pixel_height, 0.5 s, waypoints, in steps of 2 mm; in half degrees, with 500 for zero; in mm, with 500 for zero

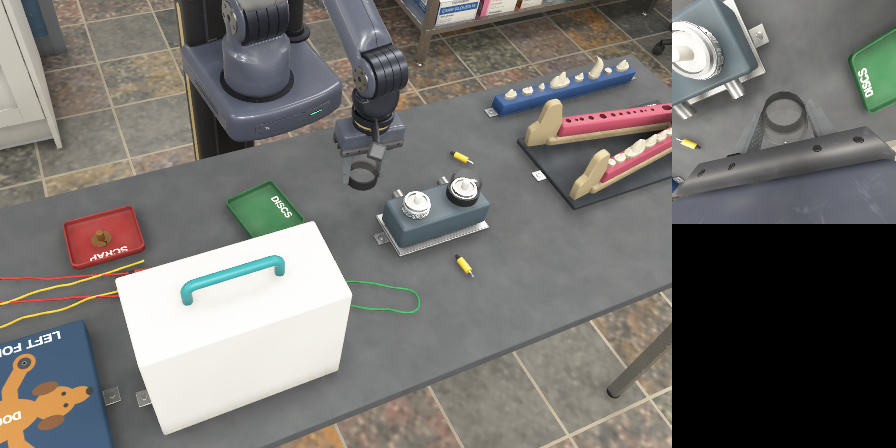R 113 823 777, -1 100 0, -94 -1 -33, 58. Camera 1756, 6 78 62, 100 -8 0

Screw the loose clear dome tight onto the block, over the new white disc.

R411174497500492501490
